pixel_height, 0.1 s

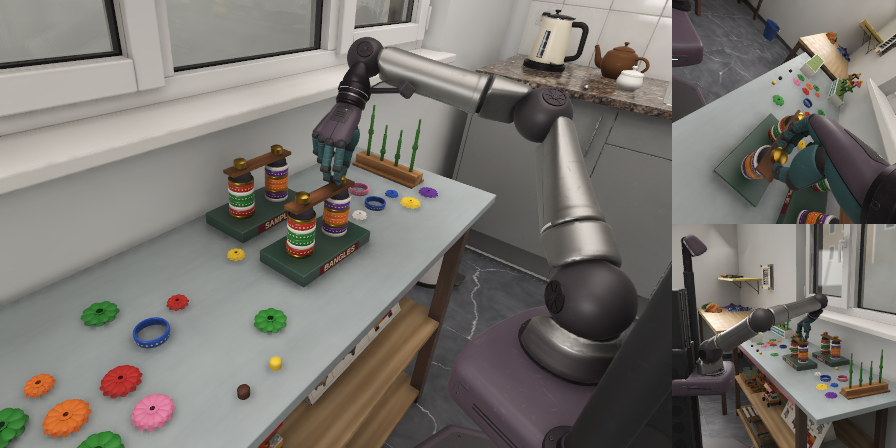R 37 375 789, 0 100 1, -45 1 -89, 21, tips 15 30 123, 24 66 125, 6 65 124, -10 40 63, -21 39 56. Base. Camera 536, 4 53 85, 100 -8 0

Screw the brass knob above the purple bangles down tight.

R338174162500560501485t502516496i499492498m500495498r500500498l501501498 B500500500
